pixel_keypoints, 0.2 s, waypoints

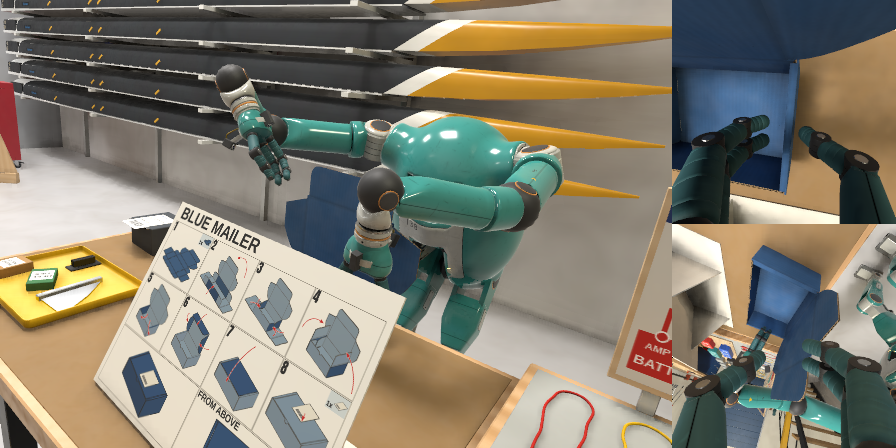R -129 -105 950, 42 89 -15, 31 1 95, 40, tips 0 -29 145, 12 28 146, -12 28 147. L 42 149 810, -11 86 50, 72 42 -55, 31, tips 0 25 145, 12 -24 147, -12 -24 147. Base. Camera 465, 10 -95 -29

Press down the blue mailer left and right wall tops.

R426344516445408513459409500t500500500i500500500m500500500 L530564512530652513512632509t500496500i500504500m500504500
